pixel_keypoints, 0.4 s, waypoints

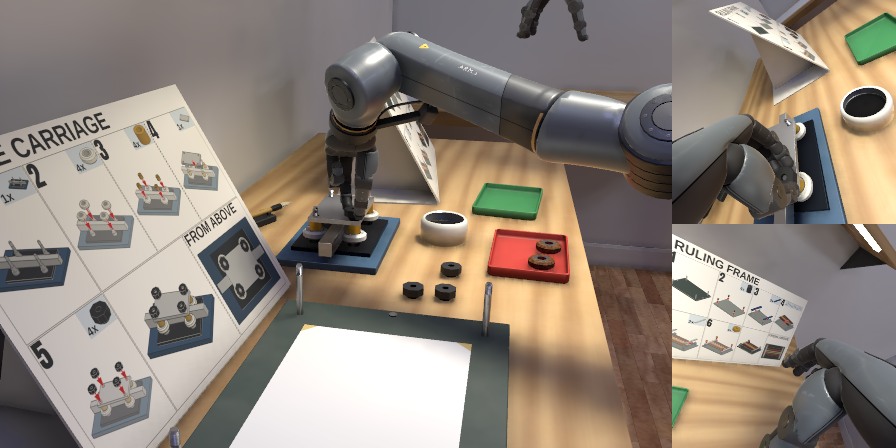R 413 -365 1320, 0 94 34, -74 -23 64, 96, tips 17 -13 122, 29 106 123, 6 107 125, -18 107 121. L 31 -27 1007, -1 94 33, 14 33 -93, 18, tips 18 -31 123, 25 -64 124, 6 -66 123, -14 -42 57. Camera 395, 0 -94 -34

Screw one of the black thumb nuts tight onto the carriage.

R720126501742216500686212501 L518357500517481507518475493t501477492i499511497m500510497r500500500
